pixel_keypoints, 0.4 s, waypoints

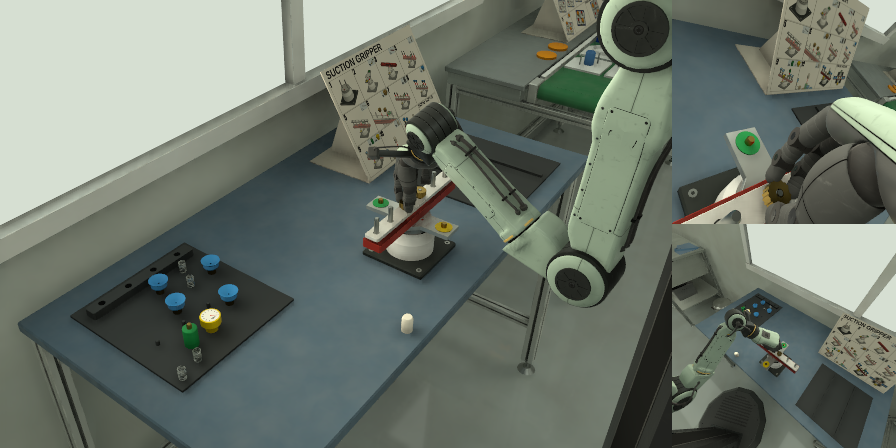R 146 -48 1406, -1 81 58, 2 -58 81, 15, tips 17 40 148, 33 75 150, 7 73 149, -13 52 67. Base. Camera 916, -1 -82 -57

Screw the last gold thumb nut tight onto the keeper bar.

R573387500569469501569458498t502499500i501500500m501501500r500500500 B500500500
